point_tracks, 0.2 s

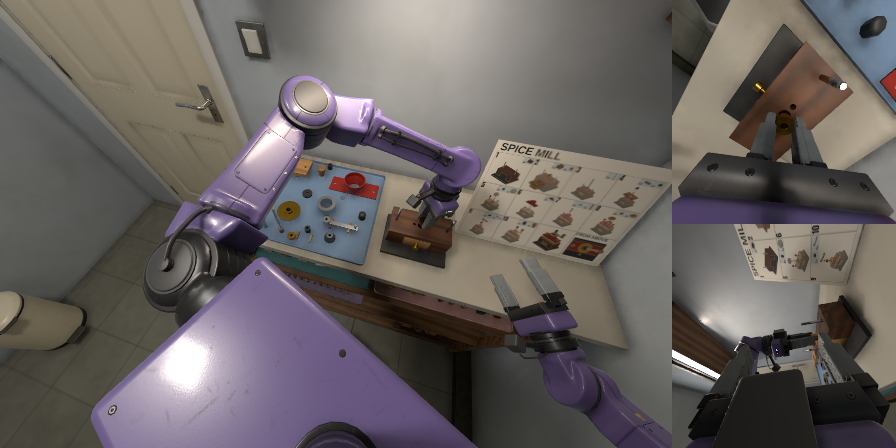R 395 108 501, -14 -84 53, 0 53 85, 94. L 262 -13 658, 0 53 85, -23 -82 52, 25. Base. Head 40 58. Camera 661, 0 -53 -85
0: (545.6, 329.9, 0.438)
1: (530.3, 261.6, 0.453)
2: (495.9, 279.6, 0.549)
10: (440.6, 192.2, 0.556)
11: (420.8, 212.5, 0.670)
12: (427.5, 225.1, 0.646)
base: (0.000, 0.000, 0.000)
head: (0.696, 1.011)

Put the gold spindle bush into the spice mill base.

10: (440.1, 193.0, 0.559)
11: (422.3, 216.5, 0.666)
12: (425.3, 222.1, 0.656)
base: (0.000, 0.000, 0.001)
